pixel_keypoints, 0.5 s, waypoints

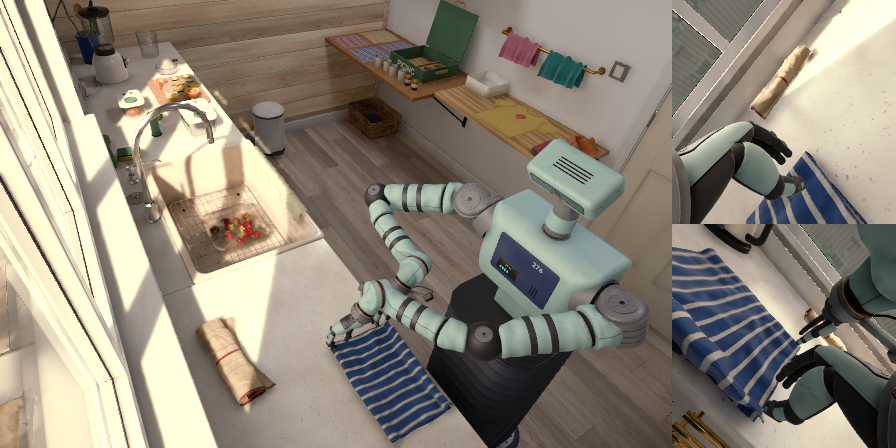R 140 290 1337, -6 74 67, -86 30 -41, 27, tips 12 19 105, 18 59 105, 4 59 105. L 12 336 1275, -5 74 67, 90 -26 35, 28, tips 13 -19 105, 18 -59 106, 3 -60 105. Base. Camera 2063, 6 -74 -67

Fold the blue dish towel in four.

R548615515550646515536656512t500500500i500500500m500500501 L504643520507675518496683520t500500500i500500499m500500501 B500500500
